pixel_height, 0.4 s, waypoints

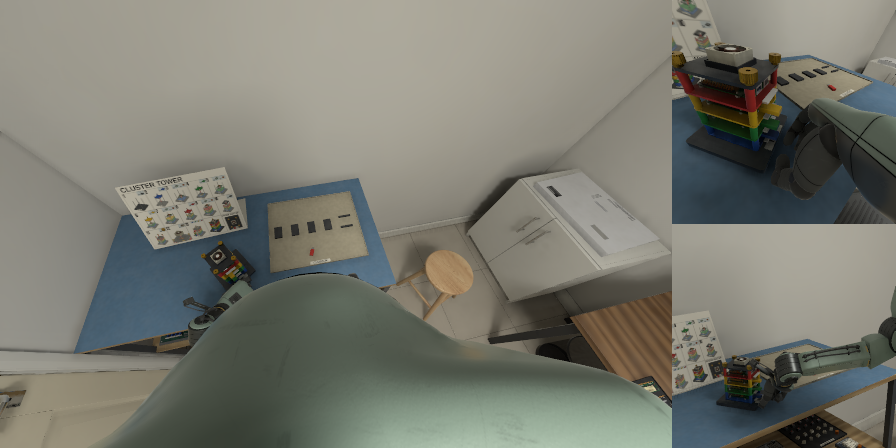R -401 922 258, -35 88 32, 69 0 73, 8, tips 22 37 128, 24 76 131, 8 53 89, -13 48 79. Base. Camera 941, 0 85 53, 100 0 0

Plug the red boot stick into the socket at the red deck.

R242288029500505500498t501502499i501497499m500500499r500500499 B500500500
